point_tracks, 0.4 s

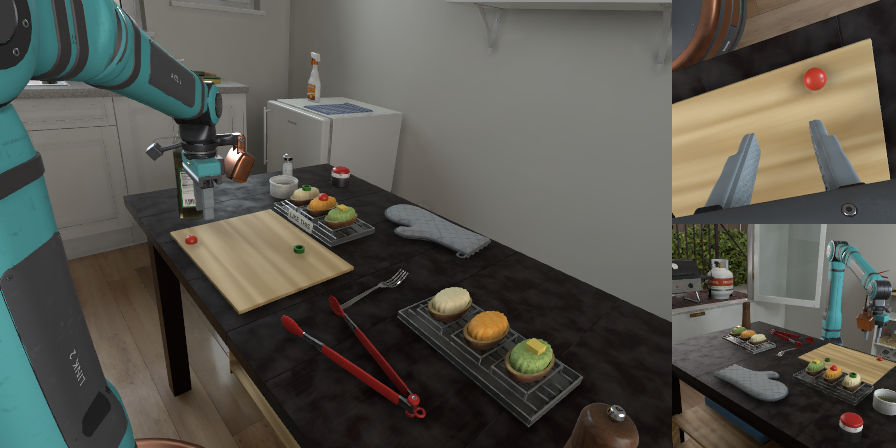R -286 -33 855, -7 90 44, -56 -40 72, 44. Camera 474, 8 -90 -44
0: (199.2, 154.4, 0.802)
1: (208.5, 213.6, 0.832)
2: (199.1, 202.7, 0.878)

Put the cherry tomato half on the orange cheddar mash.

0: (184.1, 168.9, 0.841)
1: (193.1, 225.0, 0.871)
2: (184.8, 213.8, 0.917)
